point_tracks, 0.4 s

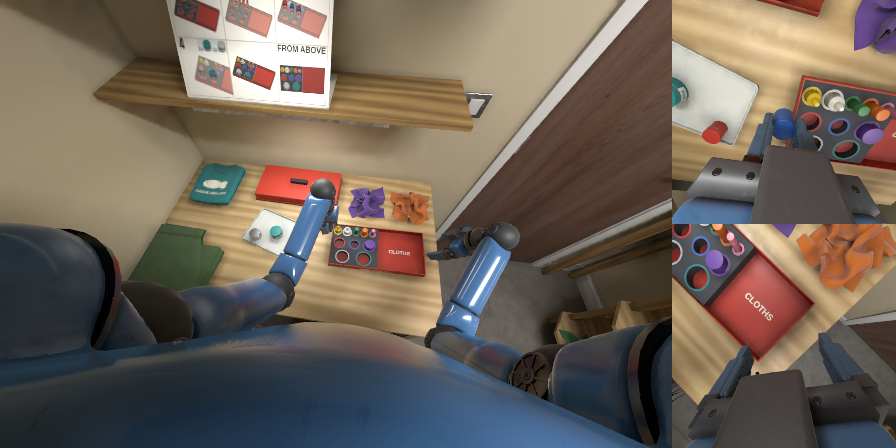R 368 79 798, -31 21 93, 68 -63 37, 94. L -40 11 876, 0 50 86, 99 12 -7, 31. Base. Camera 856, 0 -51 -86
0: (467.0, 240.6, 0.687)
1: (429.8, 256.1, 0.777)
2: (446.1, 234.6, 0.819)
10: (323.6, 208.8, 0.773)
11: (331.3, 226.7, 0.875)
12: (318.4, 225.1, 0.878)
base: (0.000, 0.000, 0.000)

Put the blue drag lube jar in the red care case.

0: (467.0, 240.6, 0.687)
1: (429.8, 256.1, 0.777)
2: (446.2, 234.6, 0.819)
10: (344.2, 214.7, 0.761)
11: (349.2, 232.2, 0.863)
12: (337.1, 230.7, 0.866)
